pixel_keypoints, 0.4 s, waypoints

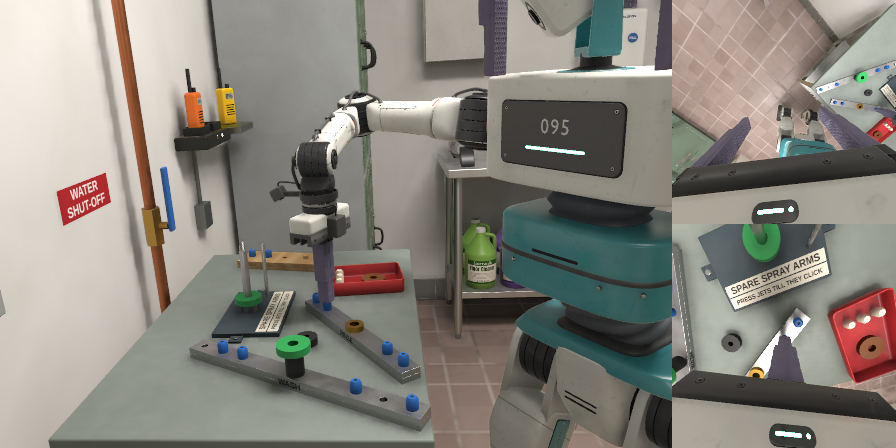R -18 134 1042, 6 96 28, 54 -27 80, 0. L 196 -137 457, 6 96 28, -72 -15 67, 128. Base. Camera 459, -6 -96 -27

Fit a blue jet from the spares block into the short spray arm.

R484504498485597498491591498 L743086500 B500500500
